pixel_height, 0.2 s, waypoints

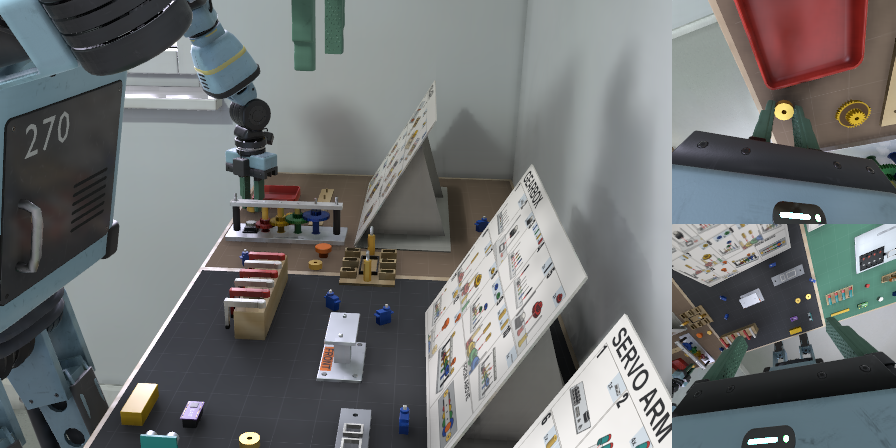R -16 122 857, 0 100 0, -24 0 -97, 110. L -185 579 1680, -1 100 0, 83 1 -56, 25. Base. Camera 600, 0 35 94, 100 0 0

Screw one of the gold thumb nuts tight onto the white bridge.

R319049478 L251194043500495500489
